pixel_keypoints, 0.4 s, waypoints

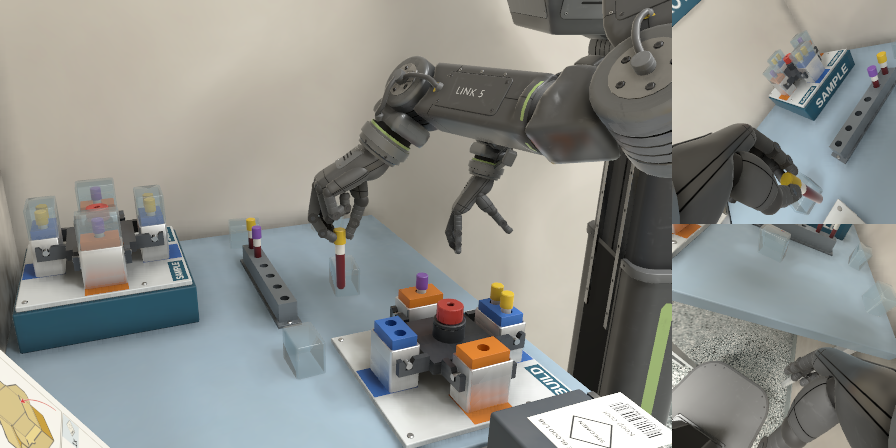R 273 27 1171, 39 91 12, -92 37 14, 81, tips 13 -10 103, 18 89 104, 3 90 105, -11 90 102, -24 88 86. L 4 9 807, 0 93 37, 100 -2 6, 8, tips 13 -27 104, 20 -47 106, 5 -49 105, -8 -35 47, -18 -35 43. Base. Camera 1287, 0 -93 -36

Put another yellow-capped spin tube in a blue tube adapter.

R621432500t500500500 L567401368572552378555555371t502485495i498508497m500507497r500500500l500500500 B500500500
